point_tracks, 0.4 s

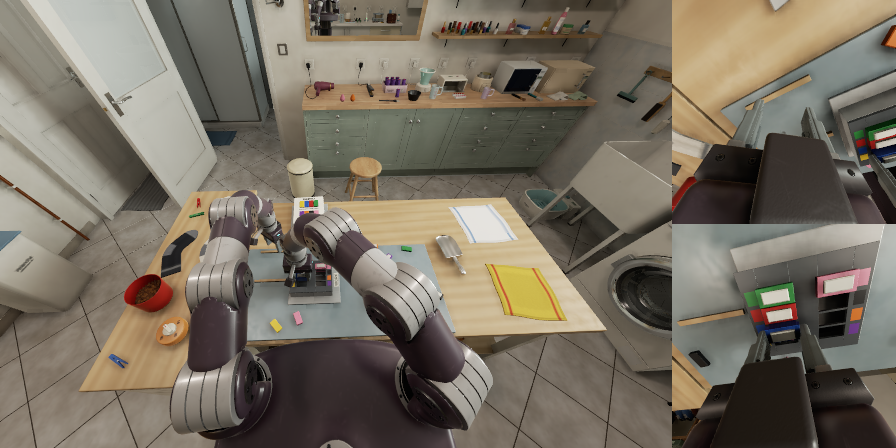R -130 198 841, -1 65 76, 100 -3 3, 44. L -258 90 947, -1 65 76, 80 46 -38, 56. Base. Camera 858, 0 -65 -76
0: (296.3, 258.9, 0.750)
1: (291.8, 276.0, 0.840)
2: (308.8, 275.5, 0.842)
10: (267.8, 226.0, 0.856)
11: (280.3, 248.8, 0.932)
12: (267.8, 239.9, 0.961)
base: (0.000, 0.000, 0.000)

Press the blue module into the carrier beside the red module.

0: (296.6, 260.3, 0.756)
1: (293.7, 277.1, 0.847)
2: (307.7, 276.6, 0.848)
10: (267.8, 226.0, 0.856)
11: (280.4, 248.7, 0.932)
12: (267.9, 239.9, 0.961)
